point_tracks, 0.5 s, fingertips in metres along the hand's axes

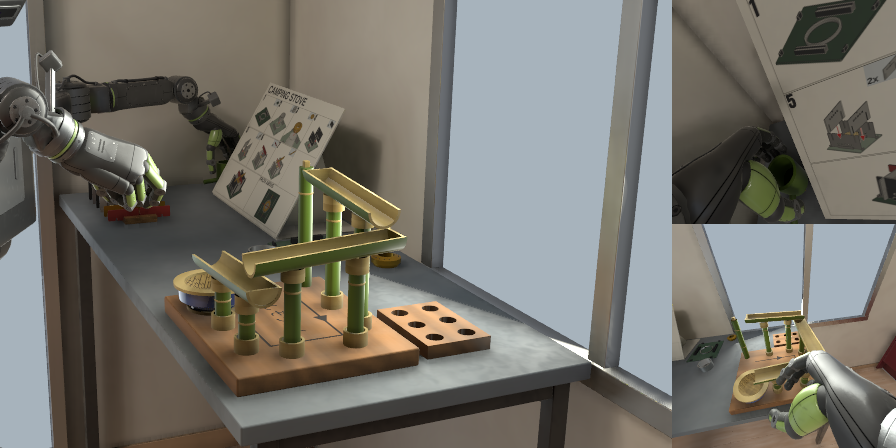R -286 -40 1369, -1 57 82, 100 3 -1, 34, tips 15 22 125, 24 71 126, 6 71 126, -10 40 66, -21 39 59. L -269 -142 2441, 7 99 15, -70 16 -69, 69, tips 15 -5 124, 21 -88 126, 4 -89 125, -13 -89 122, -28 -91 109. Base. Camera 582, 2 -96 -27
0: (112.1, 138.2, 1.270)
1: (108.2, 193.6, 1.369)
2: (147.0, 194.6, 1.368)
3 thumb: (0.015, 0.022, 0.125)
4 index: (0.024, 0.071, 0.126)
5 middle: (0.006, 0.071, 0.126)
6 ring: (-0.010, 0.040, 0.066)
7 little: (-0.021, 0.039, 0.059)
10: (221.0, 116.5, 2.423)
11: (211.3, 167.6, 2.411)
12: (239.4, 163.3, 2.472)
13 thumb: (0.015, -0.005, 0.124)
14 index: (0.021, -0.088, 0.126)
15 middle: (0.004, -0.089, 0.125)
16 ring: (-0.013, -0.089, 0.122)
17 little: (-0.028, -0.091, 0.109)
base: (0.000, 0.000, 0.000)

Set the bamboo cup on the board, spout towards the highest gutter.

0: (111.9, 138.1, 1.270)
1: (108.1, 193.5, 1.369)
2: (147.0, 194.5, 1.368)
5 middle: (0.006, 0.071, 0.125)
7 little: (-0.022, 0.039, 0.059)
10: (221.1, 116.5, 2.423)
11: (216.3, 166.8, 2.421)
12: (234.7, 163.9, 2.462)
13 thumb: (0.015, -0.018, 0.124)
14 index: (0.021, -0.073, 0.126)
15 middle: (0.004, -0.075, 0.125)
16 ring: (-0.013, -0.072, 0.122)
17 little: (-0.027, -0.075, 0.109)
